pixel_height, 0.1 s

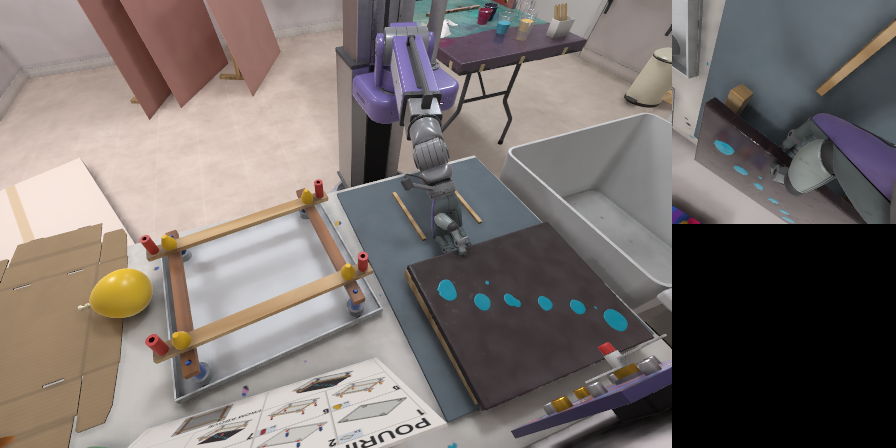R 255 574 395, 32 0 -95, -1 100 0, 11, tips 18 39 122, 24 65 123, 4 65 122, -14 65 121, -28 74 108. Base. Camera 639, -2 76 64, 100 3 0

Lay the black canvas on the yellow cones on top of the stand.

R462248078480500493489t505531482i499490498m500488495r501493498l501500500 B500500500
